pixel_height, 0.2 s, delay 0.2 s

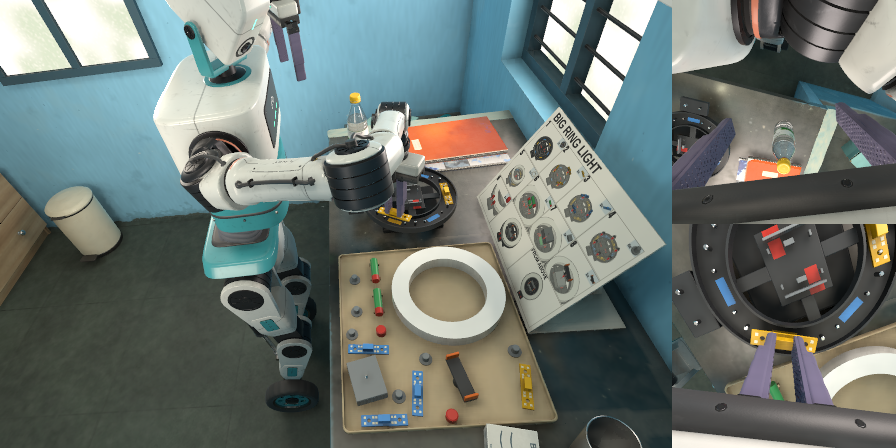R 66 695 716, 0 100 0, 87 0 -49, 21. L -169 447 1037, 0 100 0, -41 0 91, 128. Base. Camera 789, -8 71 70, 99 11 0

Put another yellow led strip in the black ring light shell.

R393212080500498500479 B500500500
